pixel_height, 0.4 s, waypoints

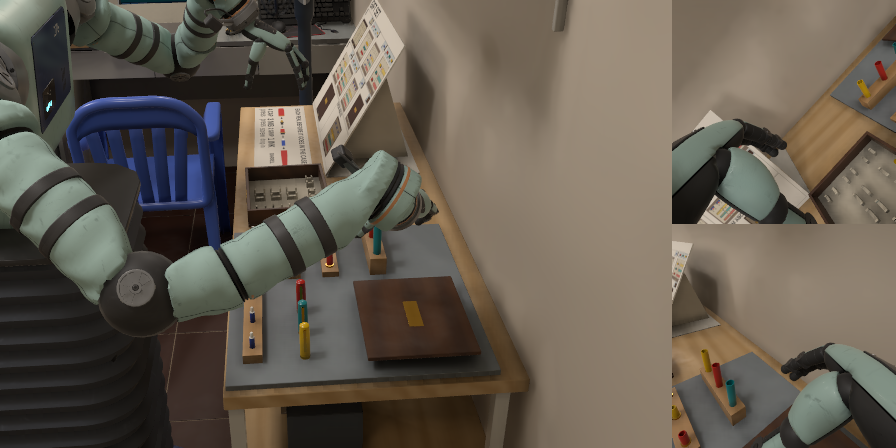R 74 513 929, -33 77 55, 86 0 51, 81, tips 13 -9 104, 20 86 105, 5 88 105. L -108 435 1301, 0 100 0, -100 0 -8, 81, tips 13 9 104, 20 -86 105, 5 -88 105. Base. Camera 661, 0 48 88, 100 0 0

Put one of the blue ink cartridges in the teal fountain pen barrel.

R388255098500500500465t500520501i500479500m500479500 L272115196500530500465t500480501i500521500m500521500 B501501500
